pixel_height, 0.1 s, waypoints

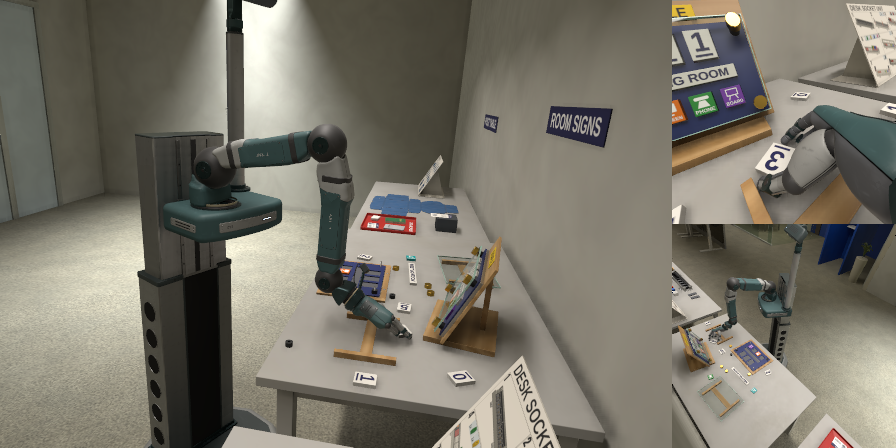R 204 594 1057, 69 65 31, 42 -1 -91, 39, tips 18 8 125, 16 80 125, 6 45 62. Base. Camera 606, 1 28 96, 100 -5 0

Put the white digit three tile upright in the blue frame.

R400325024500500500501t500500500i499502500m500500501 B500500500
